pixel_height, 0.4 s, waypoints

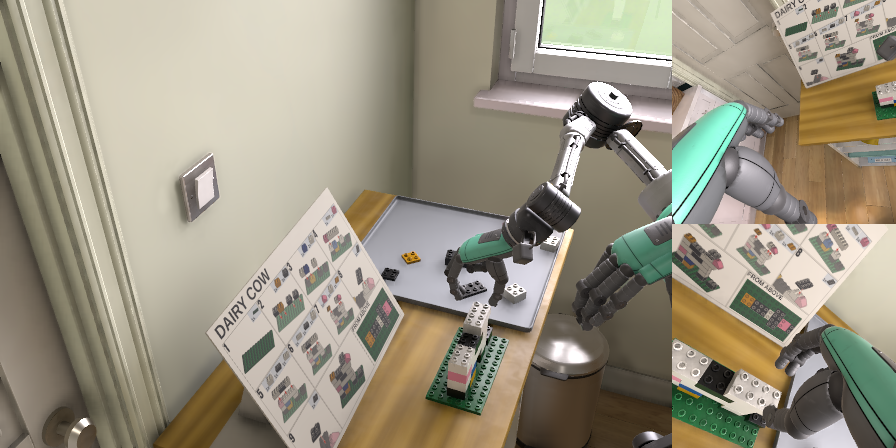R 206 775 956, 0 100 1, -89 0 45, 42, tips 15 17 124, 24 74 125, 7 75 125, -10 42 57, -22 41 52. L 329 562 662, 0 100 0, 100 0 2, 96, tips 15 12 123, 21 -106 124, 4 -106 125, -13 -107 122, -28 -104 102. Base. Camera 909, -2 54 84, 100 5 0

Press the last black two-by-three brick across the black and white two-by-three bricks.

R469269124499550499514t500493500i500508500m499508500r500497507l501499506 L628305346 B500500500
